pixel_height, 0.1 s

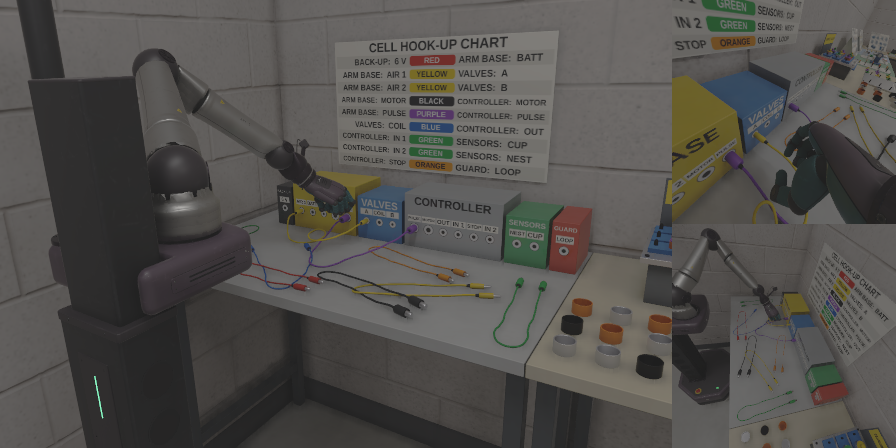R -12 411 1438, 13 90 42, 96 0 -28, 10, tips 18 29 106, 18 66 108, 7 43 74, -10 41 64, -22 39 59. Base. Camera 509, -1 29 96, 100 4 0

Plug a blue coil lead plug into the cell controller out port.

R314220085503462500501t500500500i500500500m500500500r500500500l501500500
